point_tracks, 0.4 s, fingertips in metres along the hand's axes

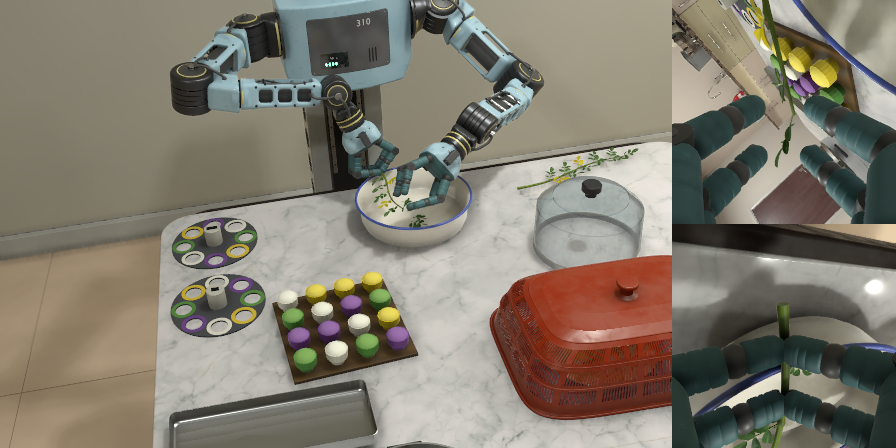R 103 -112 1859, 48 79 39, 84 -54 6, 0, tips 19 -6 109, 19 6 109, -19 6 109, -19 -6 109. L 146 -53 1634, -66 70 -27, 69 71 17, 22, tips 19 20 131, 19 -19 131, -19 -19 131, -19 19 131. Base. Camera 1786, -9 -82 -57
0: (355.6, 129.8, 1.812)
1: (376.6, 176.1, 1.858)
2: (383.9, 171.4, 1.860)
3 thumb: (0.019, -0.006, 0.109)
4 index: (0.019, 0.006, 0.109)
5 middle: (-0.019, 0.006, 0.109)
6 ring: (-0.019, -0.006, 0.109)
10: (445.6, 155.2, 1.666)
11: (415.2, 203.8, 1.637)
12: (400.9, 188.6, 1.630)
13 thumb: (0.019, 0.020, 0.131)
14 index: (0.019, -0.019, 0.131)
15 middle: (-0.019, -0.019, 0.131)
16 ring: (-0.019, 0.019, 0.131)
base: (0.000, 0.000, 0.000)

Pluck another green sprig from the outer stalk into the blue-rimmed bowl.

0: (355.9, 130.8, 1.812)
1: (376.6, 177.1, 1.859)
2: (384.1, 172.3, 1.860)
3 thumb: (0.019, 0.000, 0.105)
4 index: (0.019, -0.005, 0.099)
5 middle: (-0.019, -0.004, 0.101)
6 ring: (-0.019, 0.005, 0.100)
10: (441.5, 161.4, 1.663)
11: (411.1, 210.1, 1.635)
12: (396.8, 195.1, 1.627)
